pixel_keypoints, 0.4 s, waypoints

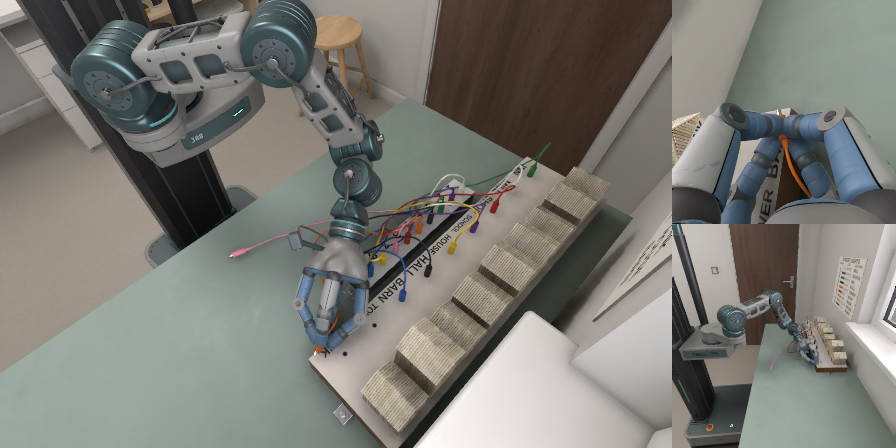R -22 180 630, -23 96 -17, 7 19 98, 9, tips 0 -11 154, 9 0 154, 0 17 157, -16 0 156. Camera 1404, -5 -60 -80

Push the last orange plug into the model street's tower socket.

R501556497483665504485663491t500515490i475500482m500467478r532500479
